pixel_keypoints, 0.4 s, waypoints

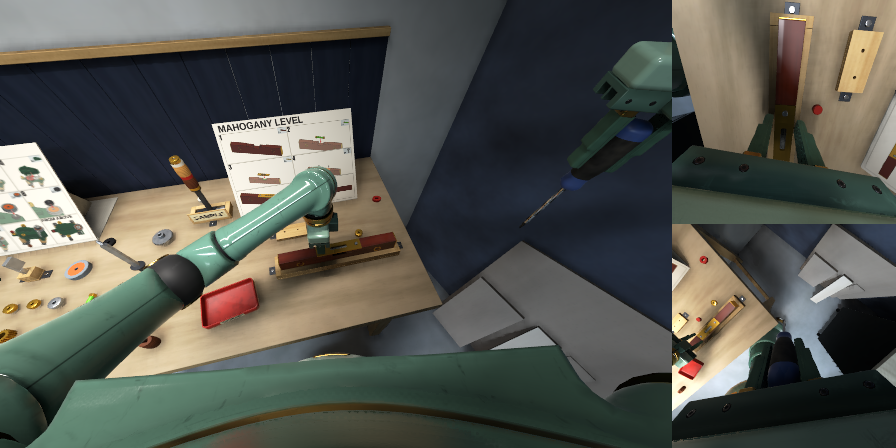R 352 -88 303, 2 58 82, 97 19 -16, 29. L -40 53 601, 0 58 81, -6 -81 58, 30. Base. Head -4 54. Camera 628, 0 -58 -81

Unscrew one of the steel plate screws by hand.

R870242501750400492766403508 L481490513484520506484539516 B500500500 E500500
